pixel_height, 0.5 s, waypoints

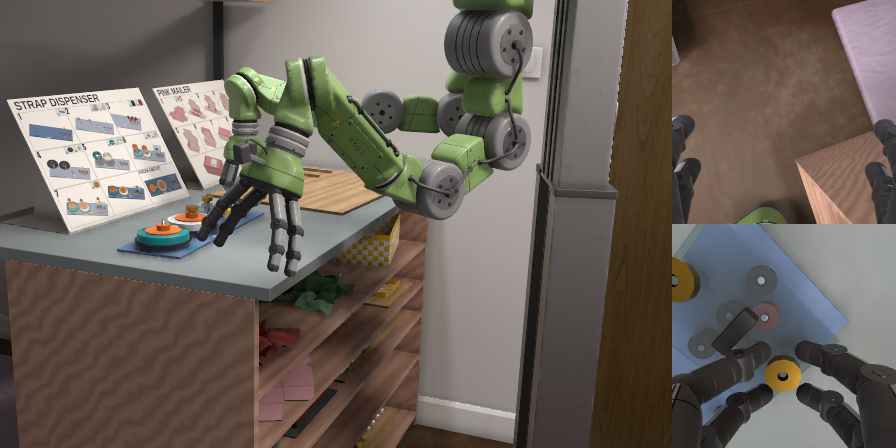R -198 399 1808, 0 100 0, 89 0 47, 17, tips 19 -16 146, 18 16 146, -18 17 146, -18 -17 147. L -119 316 1100, -33 91 -26, -75 -8 66, 126, tips 18 74 147, 18 -74 147, -18 -74 147, -18 74 147. Base. Camera 449, 1 24 97, 100 -3 0

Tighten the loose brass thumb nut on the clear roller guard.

R244198050500411500487t500507500i500492500m500494500r500508500 L245249133 B500500500
